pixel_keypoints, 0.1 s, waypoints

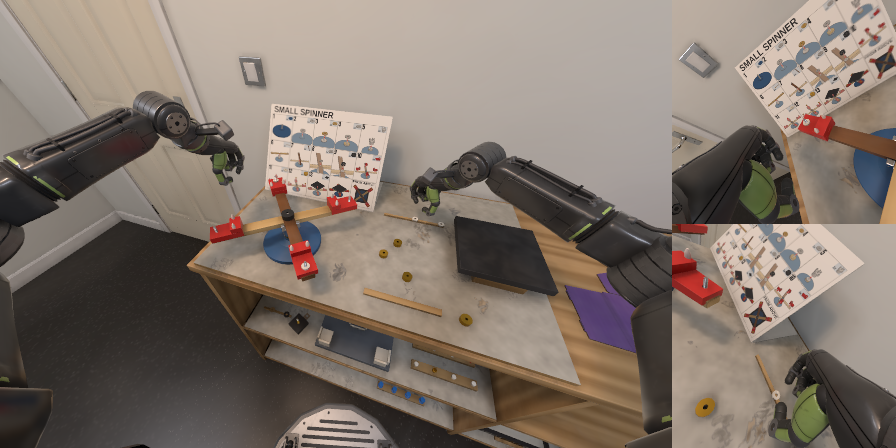R 245 -46 655, -2 74 68, -30 -65 70, 16, tips 17 25 106, 17 68 108, 7 43 74, -10 40 66, -22 39 59. L -276 -123 611, 0 72 69, -20 68 -71, 15, tips 17 -25 107, 17 -68 108, 6 -43 74, -10 -40 66, -21 -39 59. Base. Head 3 44. Camera 513, 0 -72 -69

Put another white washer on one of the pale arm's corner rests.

R592431570584488561578475568t500500500i500501500m500500498r500500500l500500499 L383366500395436505401427495t500500500i500500500m500500500r500500500l500500500 B500500501 E504500
